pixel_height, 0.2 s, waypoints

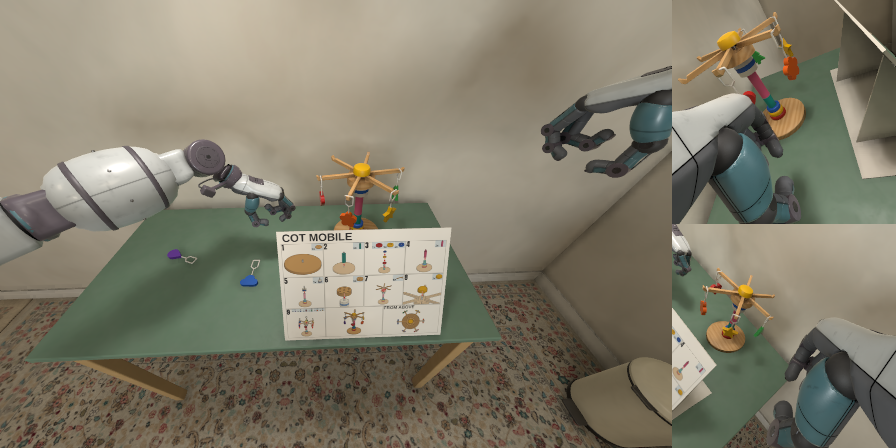R 420 196 360, 0 100 0, -43 -1 90, 17, tips 24 32 133, 26 84 135, 9 54 93. L -189 471 507, 7 99 -7, -93 4 -37, 16, tips 24 -33 133, 25 -84 136, 9 -54 93. Base. Head -2 43. Camera 642, 0 69 73, 100 0 0

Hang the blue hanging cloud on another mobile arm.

R572164445500500500501t500500500i500500500m500500500 L265233124494518499500t500500500i500500500m500500500 B500500500
